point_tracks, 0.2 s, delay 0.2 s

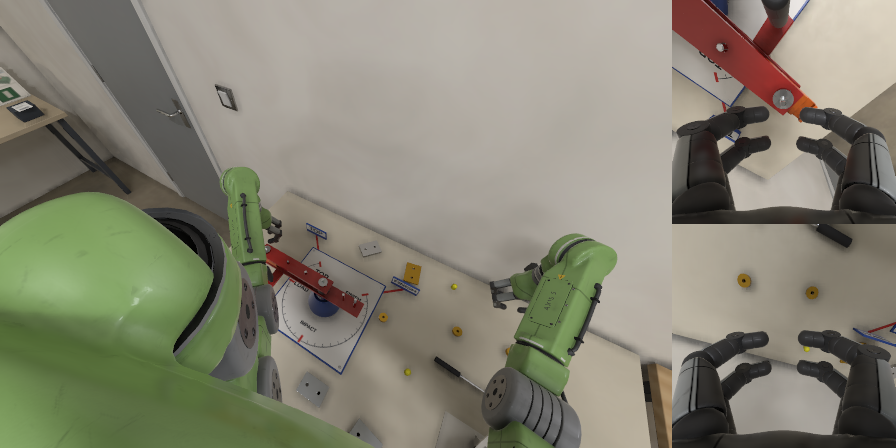R 475 218 678, 0 61 79, -98 -17 12, 28, tips 18 -22 130, 18 22 130, -18 22 130, -18 -22 130. L -237 50 806, 0 59 80, -99 12 -9, 30, tips 18 23 131, 18 -23 131, -18 -22 131, -18 22 131. Base. Camera 866, 0 -61 -79
0: (535.7, 284.2, 0.583)
1: (516.7, 303.9, 0.675)
2: (498.1, 300.3, 0.681)
3: (0.018, -0.022, 0.130)
4: (0.018, 0.022, 0.130)
5: (-0.018, 0.022, 0.130)
6: (-0.018, -0.022, 0.130)
10: (253.1, 215.5, 0.710)
11: (255.1, 239.1, 0.804)
12: (270.4, 237.2, 0.808)
13: (0.018, 0.023, 0.131)
14: (0.018, -0.023, 0.131)
15: (-0.018, -0.022, 0.131)
16: (-0.018, 0.022, 0.131)
base: (0.000, 0.000, 0.000)

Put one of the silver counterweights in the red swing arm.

0: (535.8, 284.3, 0.583)
1: (516.7, 303.9, 0.675)
2: (498.1, 300.3, 0.681)
4: (0.018, 0.023, 0.131)
5: (-0.018, 0.022, 0.131)
6: (-0.018, -0.022, 0.131)
10: (255.7, 214.6, 0.710)
11: (257.2, 238.2, 0.804)
12: (272.9, 236.7, 0.808)
13: (0.018, 0.025, 0.131)
14: (0.018, -0.025, 0.131)
15: (-0.018, -0.025, 0.131)
16: (-0.018, 0.025, 0.131)
